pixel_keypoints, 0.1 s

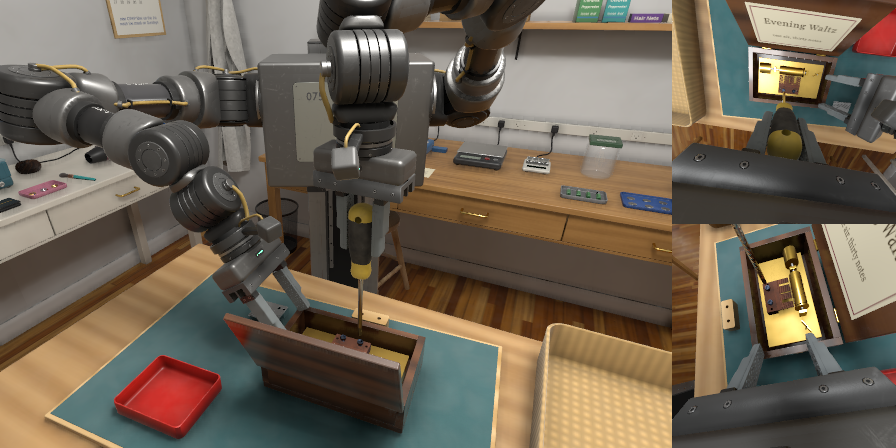R -68 137 613, 54 82 19, -37 43 -82, 59. L 33 22 524, 1 89 47, -88 -22 43, 33. Camera 488, -1 -88 -47

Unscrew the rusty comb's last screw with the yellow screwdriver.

R406534495459618470447644522 L537362472526501462541507488
